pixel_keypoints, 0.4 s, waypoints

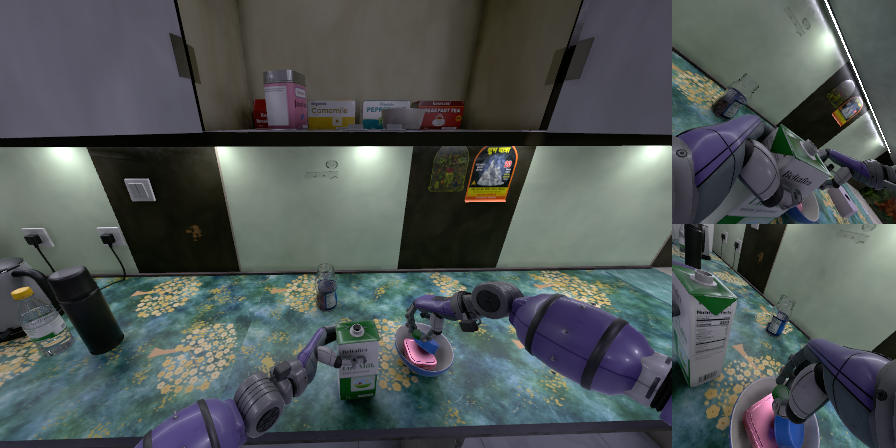R 216 283 583, -17 91 39, -54 -41 73, 19, tips 15 31 123, 24 65 125, 6 66 125, -10 43 55. L 48 277 513, 99 9 14, 10 40 -91, 54, tips 15 -12 125, 21 -80 126, 4 -81 126, -13 -81 121. Camera 1411, 0 -92 -40

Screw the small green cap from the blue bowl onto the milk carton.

R596606503584666512577655494t501515495i499493498m501492497r500499501 L467678502522696516517662489t498479497i499511499m500507499r500502500
